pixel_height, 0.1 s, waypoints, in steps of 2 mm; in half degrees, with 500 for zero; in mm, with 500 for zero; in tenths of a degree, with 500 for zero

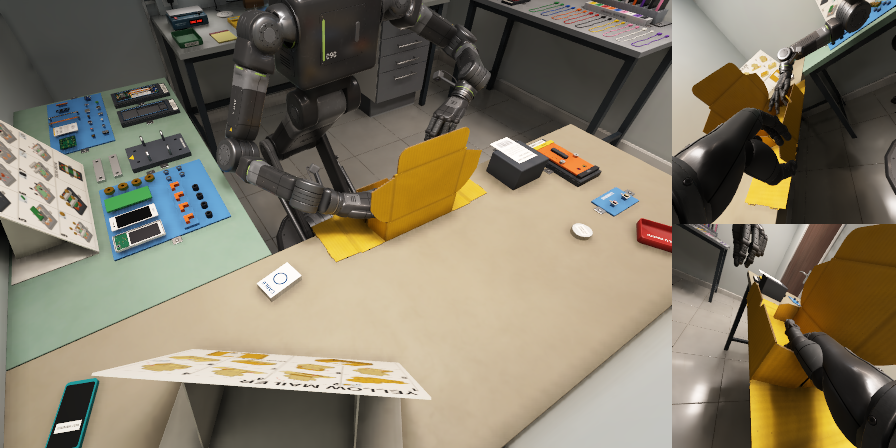R 90 723 707, 35 91 19, 93 -37 7, 0, tips 54 105 74, 25 81 124, -4 128 123, -18 145 97, -39 124 84. L 294 634 943, -21 94 -27, 59 34 73, 31, tips 15 -23 124, 24 -70 125, 6 -70 125, -10 -40 66, -21 -39 60. Base. Camera 1524, 0 73 69, 100 1 0

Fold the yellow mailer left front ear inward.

R368219394503500501500t502499500i500499500m500501500r500500500l499500501 L438160420501502501501t499500500i499500500m500500500r500500499l500499500 B500500500
